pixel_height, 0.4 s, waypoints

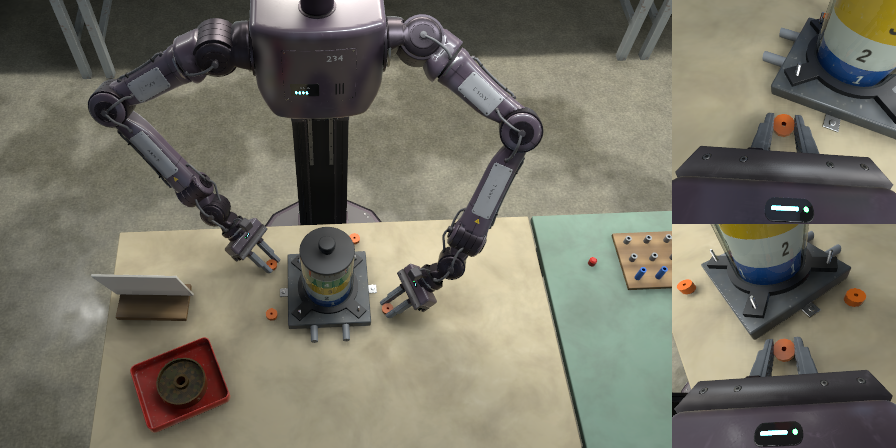R -174 1624 920, 66 64 -40, -52 0 -86, 27. L 132 1624 790, -72 64 -27, -35 0 94, 27. Base. Camera 1643, 0 84 54, 100 0 0

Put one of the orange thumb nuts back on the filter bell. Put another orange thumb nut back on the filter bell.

R279252074500499500473 L377299074499499500474 B500500500
